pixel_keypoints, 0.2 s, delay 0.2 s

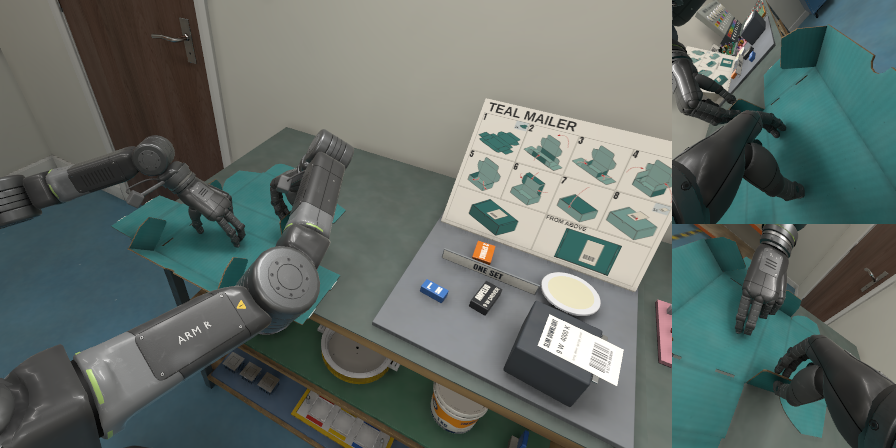R -107 -19 908, -3 76 65, -77 -43 47, 9, tips 15 34 124, 24 58 126, 6 59 126, -10 40 66, -21 39 60. L -271 25 927, 4 67 74, -94 -23 25, 85, tips 14 4 124, 24 -98 124, 6 -93 125, -10 -41 63, -22 -39 57. Base. Camera 1441, 3 -76 -65

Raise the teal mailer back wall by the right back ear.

R449422504455491506448486501t500506500i500493500m500493500r500500500l500500500 L369468514366515510399529516t501494501i500504501m500500500r499500500l500500500 B500500500
